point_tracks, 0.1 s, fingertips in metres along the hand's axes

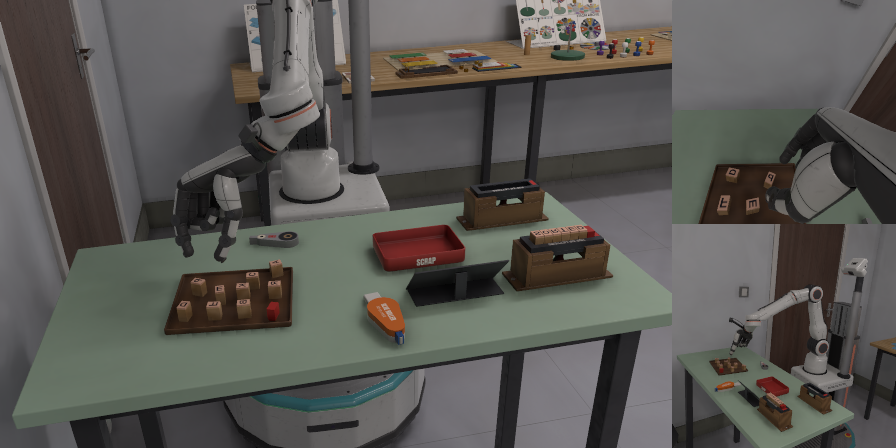R -233 43 1100, -9 99 9, -93 -12 34, 25, tips 21 34 177, 22 99 178, 9 62 106, -14 57 94, -30 55 85. Camera 610, -5 -89 -45
0: (208.1, 179.7, 1.090)
1: (214.2, 249.1, 1.093)
2: (192.3, 245.8, 1.108)
3 thumb: (0.021, 0.034, 0.177)
4 index: (0.022, 0.099, 0.178)
5 middle: (0.009, 0.062, 0.106)
6 ring: (-0.014, 0.057, 0.094)
7 little: (-0.030, 0.055, 0.085)

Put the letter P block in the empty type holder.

0: (204.7, 189.0, 1.087)
1: (209.3, 258.7, 1.089)
2: (187.9, 254.9, 1.105)
4 index: (0.021, 0.099, 0.178)
7 little: (-0.030, 0.056, 0.084)
